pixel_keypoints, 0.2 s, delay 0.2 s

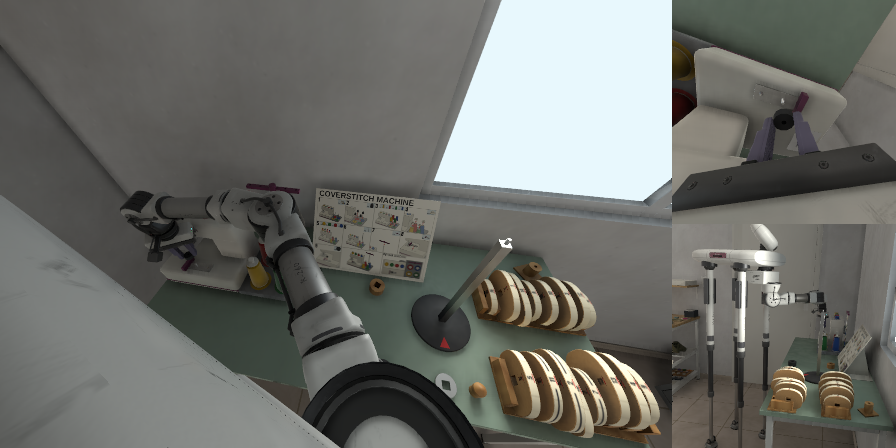R -475 94 715, -7 59 80, -92 27 -27, 27. Base. Head 29 46. Camera 1480, 0 -70 -72

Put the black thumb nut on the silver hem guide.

R336523537362549531350553535
